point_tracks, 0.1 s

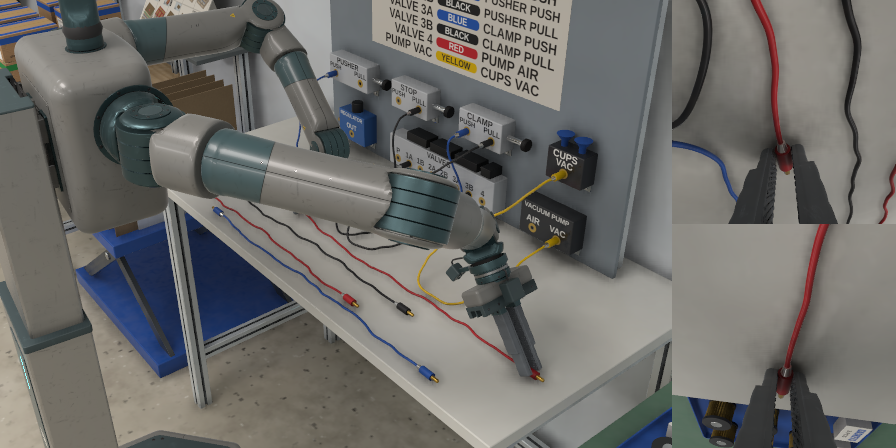R 339 250 1437, 37 93 2, 80 -33 49, 14. L -85 -42 1953, -28 47 84, -84 30 -45, 17. Base. Camera 979, -3 -86 -51
0: (502.8, 301.9, 1.434)
1: (521.3, 369.3, 1.428)
2: (534.5, 361.2, 1.445)
10: (312.4, 179.4, 1.853)
11: (292.8, 207.4, 1.945)
12: (306.1, 203.1, 1.962)
base: (0.000, 0.000, 0.000)

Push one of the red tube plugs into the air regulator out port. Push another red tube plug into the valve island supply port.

0: (502.7, 301.8, 1.434)
1: (523.9, 367.6, 1.432)
2: (531.8, 362.8, 1.442)
10: (312.3, 179.6, 1.853)
11: (295.7, 206.6, 1.949)
12: (303.1, 204.2, 1.958)
